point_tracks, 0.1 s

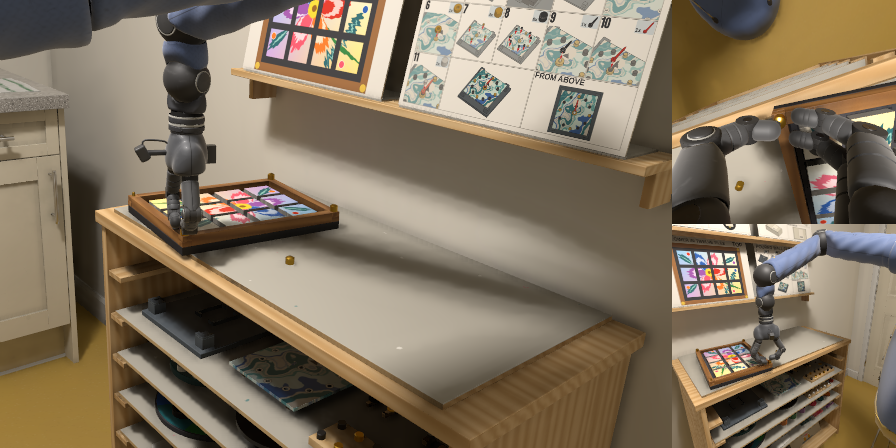R -264 11 1261, -7 94 32, -33 -33 88, 10, tips 0 -15 151, 15 17 160, -15 17 160. Base. Camera 493, 7 -94 -33
0: (185.5, 162.9, 1.223)
1: (186.3, 231.9, 1.248)
2: (183.8, 226.2, 1.275)
3: (0.000, -0.015, 0.151)
4: (0.015, 0.017, 0.160)
5: (-0.015, 0.017, 0.160)
base: (0.000, 0.000, 0.000)

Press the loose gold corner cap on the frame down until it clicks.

0: (185.5, 163.4, 1.229)
1: (186.7, 232.9, 1.251)
2: (183.4, 225.4, 1.285)
3: (0.000, -0.025, 0.169)
